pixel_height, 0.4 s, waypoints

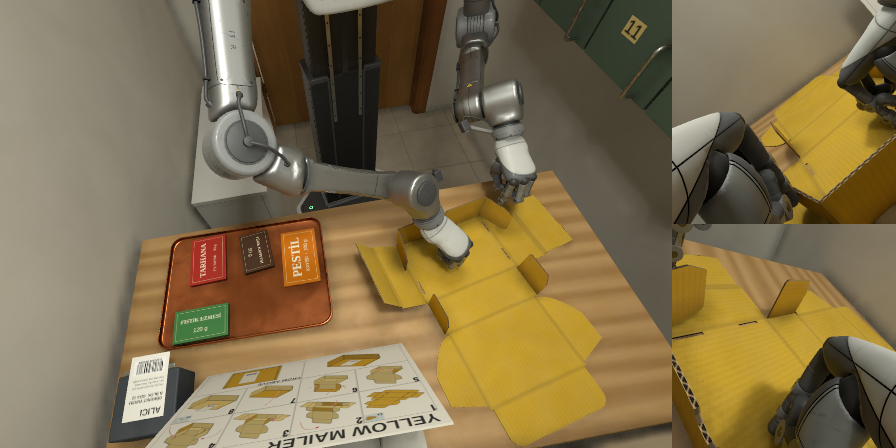R 217 737 359, 3 99 10, 76 4 -65, 0, tips 22 47 87, 20 45 132, 7 47 80, -11 43 72. L 353 672 462, 6 97 -24, -21 25 95, 0, tips 22 -48 87, 19 -50 134, 6 -47 81, -11 -43 71. Base. Camera 751, -6 85 52, 100 7 0

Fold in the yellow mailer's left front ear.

R442253000500500501500t500501501i497519505m500500500r500500500 L478209074526509505500t500500500i500499501r500500501 B500500500
